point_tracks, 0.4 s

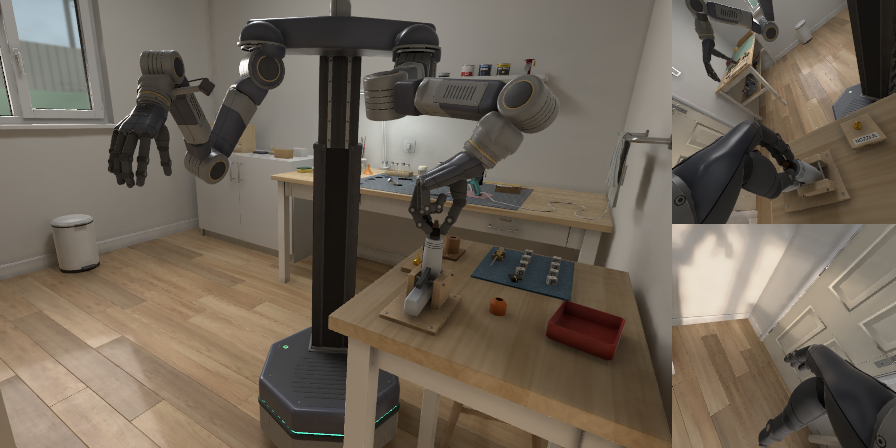R -356 -96 724, -3 96 29, -4 28 -96, 96, tips 15 -12 123, 21 106 124, 4 106 125, -13 107 122, -28 104 102. L 178 4 659, -3 96 28, 92 13 -36, 9, tips 15 -34 124, 24 -57 125, 6 -59 125, -10 -40 64, -21 -39 58. Base. Camera 335, 3 -96 -28
0: (145.0, 109.5, 0.689)
1: (166.5, 169.4, 0.779)
2: (135.7, 178.8, 0.668)
3: (0.015, -0.012, 0.123)
4: (0.021, 0.106, 0.124)
5: (0.004, 0.106, 0.125)
6: (-0.013, 0.107, 0.122)
7: (-0.028, 0.104, 0.102)
10: (442.6, 157.1, 0.625)
11: (443.7, 226.3, 0.654)
12: (426.8, 224.1, 0.664)
13: (0.015, -0.034, 0.124)
14: (0.024, -0.057, 0.125)
15: (0.006, -0.059, 0.125)
16: (-0.010, -0.040, 0.064)
17: (-0.021, -0.039, 0.058)
base: (0.000, 0.000, 0.000)

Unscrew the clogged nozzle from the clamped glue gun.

0: (145.1, 109.4, 0.690)
1: (166.7, 169.3, 0.780)
2: (135.9, 178.7, 0.669)
10: (442.0, 157.2, 0.625)
11: (439.8, 225.0, 0.662)
12: (429.9, 225.7, 0.656)
13: (0.017, -0.055, 0.116)
14: (0.021, -0.046, 0.121)
15: (0.005, -0.048, 0.120)
16: (-0.010, -0.040, 0.060)
17: (-0.020, -0.039, 0.054)
